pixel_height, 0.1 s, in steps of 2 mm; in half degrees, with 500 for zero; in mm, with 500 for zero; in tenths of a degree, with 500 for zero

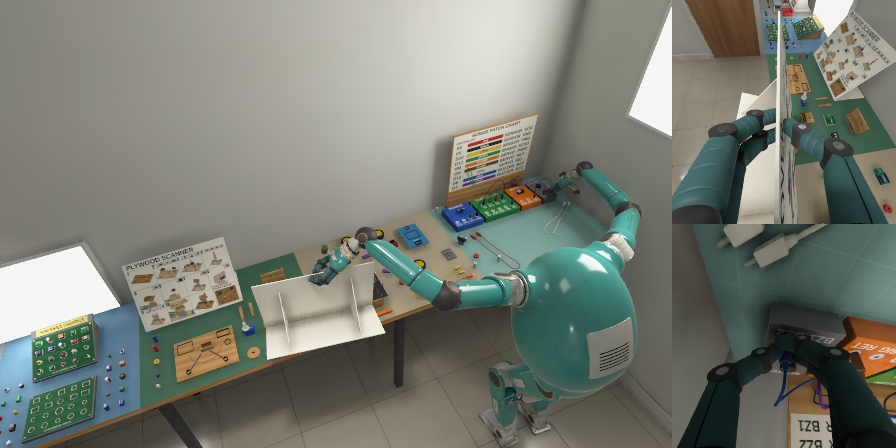R 1001 1430 1791, -25 86 45, -82 6 -57, 0, tips 0 -9 143, 12 -1 141, -12 16 148. L -166 1089 979, -78 62 -11, -16 -2 99, 0, tips 0 5 145, 12 -10 145, -12 -7 145. Base. Camera 2305, -6 66 75, 100 8 0

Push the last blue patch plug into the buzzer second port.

R553188443500500500509t500494501i500513503m500504499 L313276609t500474483i500522489m500527483 B500500500
